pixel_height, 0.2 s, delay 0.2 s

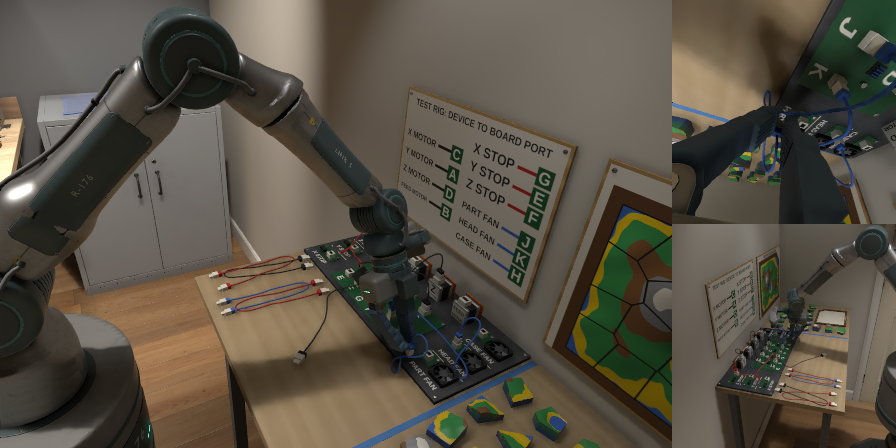R 156 575 597, 27 91 -30, 80 -4 60, 9. Base. Camera 628, 2 49 87, 100 -5 0

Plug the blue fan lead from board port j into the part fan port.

R427337054500500500491 B500500500
